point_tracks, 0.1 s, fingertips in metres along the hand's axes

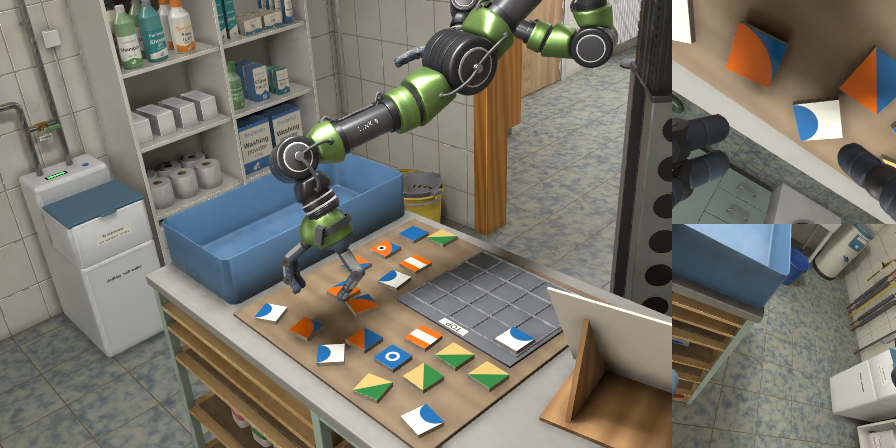R 216 -373 1869, -74 67 -2, -65 -72 24, 126, tips 0 -75 146, 12 74 147, -12 74 147. L -28 117 1256, -11 93 36, 94 21 -27, 62, tips 0 40 139, 12 -39 140, -12 -39 140. Base. Camera 815, -10 -87 -48
0: (452.8, 47.8, 1.872)
1: (438.1, 97.8, 1.852)
2: (399.5, 60.1, 1.887)
3 thumb: (0.000, -0.075, 0.146)
4 index: (0.012, 0.074, 0.147)
5 middle: (-0.012, 0.074, 0.147)
10: (326.1, 226.3, 1.214)
11: (341.2, 296.0, 1.245)
12: (297.1, 284.7, 1.267)
13 thumb: (0.000, 0.040, 0.139)
14 index: (0.012, -0.039, 0.140)
15 middle: (-0.012, -0.039, 0.140)
base: (0.000, 0.000, 0.000)

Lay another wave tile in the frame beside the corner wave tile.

0: (452.8, 47.8, 1.872)
1: (438.0, 97.8, 1.852)
2: (399.5, 60.1, 1.887)
10: (296.4, 210.8, 1.232)
11: (305.2, 283.3, 1.249)
12: (278.5, 264.8, 1.307)
